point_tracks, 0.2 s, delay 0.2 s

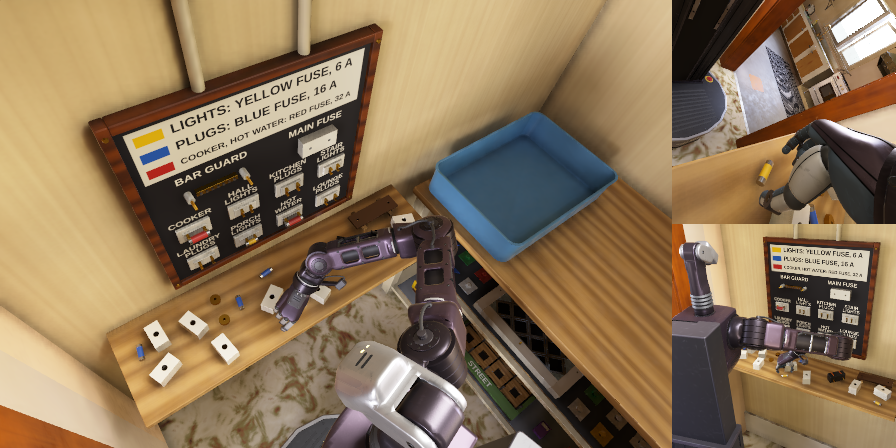R -119 236 1118, -32 43 84, -39 75 -53, 35, tips 13 6 104, 13 71 105, 5 37 62, -8 34 56, -18 32 50. Base. Camera 1906, 8 -55 -83
0: (299.8, 302.6, 1.016)
1: (292.8, 306.7, 1.132)
2: (283.0, 325.3, 1.103)
3: (0.013, 0.006, 0.104)
4: (0.013, 0.071, 0.105)
5: (0.005, 0.037, 0.062)
6: (-0.008, 0.034, 0.056)
7: (-0.018, 0.032, 0.050)
base: (0.000, 0.000, 0.000)

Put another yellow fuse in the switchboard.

0: (299.1, 306.0, 1.034)
1: (291.5, 311.0, 1.148)
2: (283.4, 326.7, 1.123)
3: (0.013, 0.012, 0.104)
4: (0.013, 0.064, 0.105)
5: (0.005, 0.036, 0.061)
7: (-0.017, 0.032, 0.049)
